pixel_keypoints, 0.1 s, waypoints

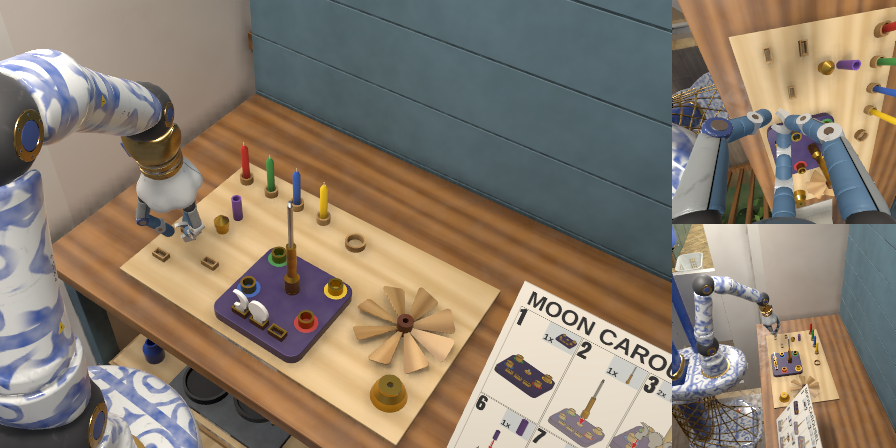R -232 2 1065, 3 56 83, 97 -23 12, 13, tips 0 -25 147, 8 5 146, -8 4 146. Camera 921, 3 -69 -72

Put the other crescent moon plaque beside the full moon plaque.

R342439473350516475372496481i481499490m519498489
